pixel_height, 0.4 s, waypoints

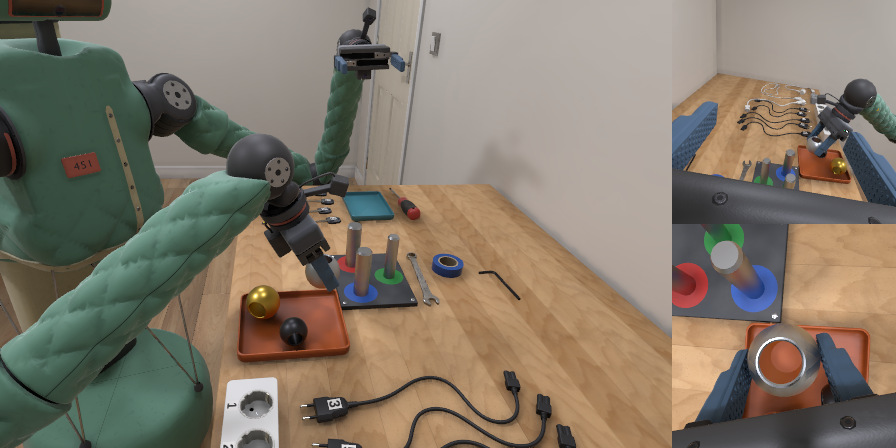R -3 384 569, 42 89 18, 41 0 -91, 55. L 82 117 934, 15 7 -99, -99 7 -15, 110. Camera 481, 2 46 89, 100 -5 0

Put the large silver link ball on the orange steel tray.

R316276089500496500490 L372066363
